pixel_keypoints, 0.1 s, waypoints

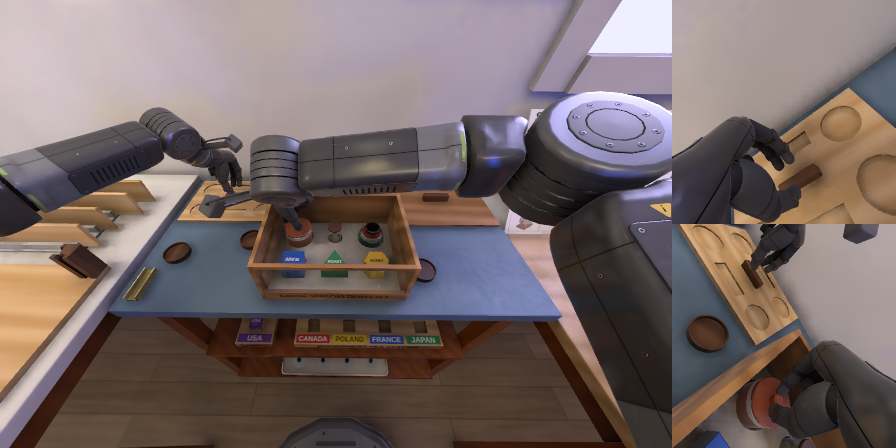R -85 -5 491, 17 64 75, -33 -68 65, 3, tips 15 34 124, 16 59 126, 7 45 63, -10 43 56, -22 42 51. L -285 -103 622, 0 69 72, -1 72 -69, 24, tips 15 -27 124, 23 -66 125, 6 -67 125, -10 -40 65, -21 -39 59. Base. Head 0 32. Camera 430, 0 -70 -72

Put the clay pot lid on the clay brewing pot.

R440431501461503496458489505t500498500i500500500m500500500r500499500l501499501 L384394529398458530402446520t500497500i500504500m500505500r500500501l500500501 B499500500 E495496
